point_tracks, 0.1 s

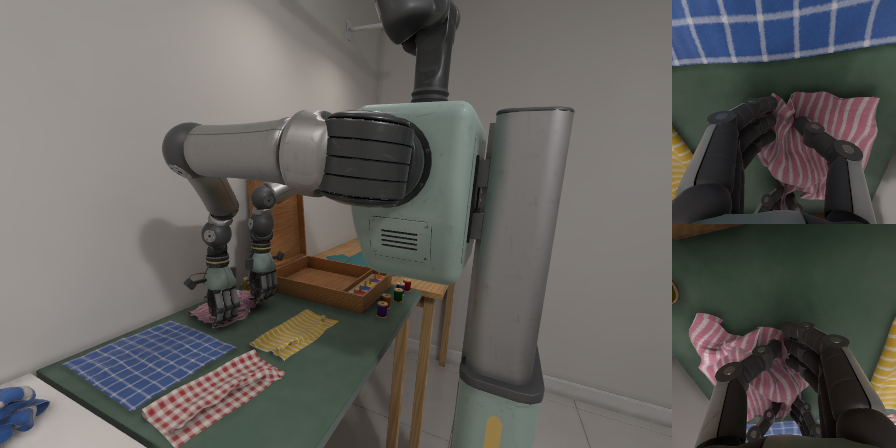R -239 228 1028, -6 99 16, 85 13 -51, 0, tips 0 -11 145, 23 6 146, 0 7 147, -23 7 146. L -323 257 908, -2 99 15, -78 -11 62, 20, tips 0 21 145, 23 -16 147, 0 -17 147, -23 -16 147. Base. Camera 437, 5 -99 -16
0: (259.8, 258.4, 1.009)
1: (256.7, 294.5, 1.033)
2: (261.4, 296.1, 1.023)
3: (0.000, -0.011, 0.145)
4: (0.023, 0.006, 0.146)
5: (0.000, 0.007, 0.147)
6: (-0.023, 0.007, 0.146)
10: (217.2, 273.6, 0.890)
11: (214.7, 313.3, 0.920)
12: (222.8, 317.4, 0.895)
13: (0.000, 0.021, 0.145)
14: (0.023, -0.016, 0.147)
15: (0.000, -0.017, 0.147)
16: (-0.023, -0.016, 0.147)
base: (0.000, 0.000, 0.000)

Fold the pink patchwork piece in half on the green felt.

0: (259.7, 258.4, 1.009)
1: (256.6, 294.5, 1.033)
2: (261.3, 296.1, 1.023)
5: (0.000, 0.006, 0.146)
10: (217.2, 273.8, 0.890)
11: (215.7, 314.0, 0.917)
12: (221.9, 317.1, 0.899)
13: (0.000, 0.016, 0.145)
14: (0.023, -0.010, 0.147)
15: (0.000, -0.011, 0.147)
16: (-0.023, -0.010, 0.147)
